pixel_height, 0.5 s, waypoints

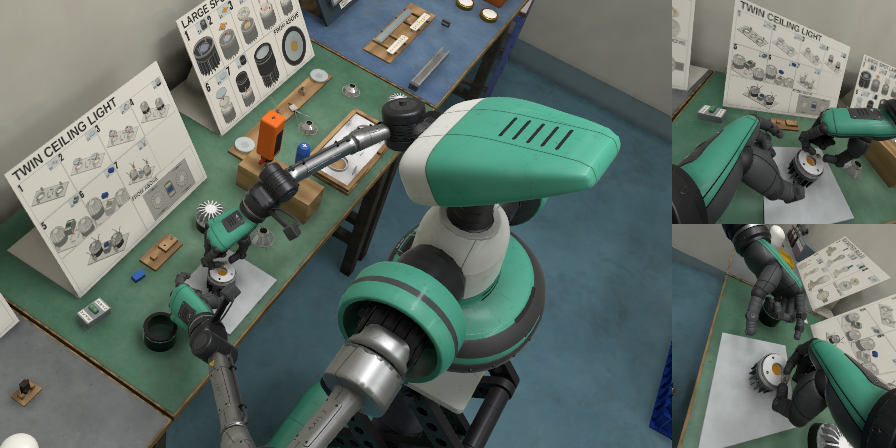R 11 1326 945, -1 100 -2, -86 -2 -51, 6, tips 18 32 106, 18 62 108, 6 43 74, -10 40 66, -22 39 59. L -19 1303 871, 32 57 75, 92 1 -40, 55, tips 15 1 124, 15 -94 125, 6 -44 74, -10 -40 66, -22 -39 59. Base. Camera 1384, 14 77 63, 98 -18 0

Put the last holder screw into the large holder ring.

R217254073500504500501t500499500i500501500m500500500r500500501l500500500 L206286081500500500501t500500500i500500500m500500500r500500500l500500499
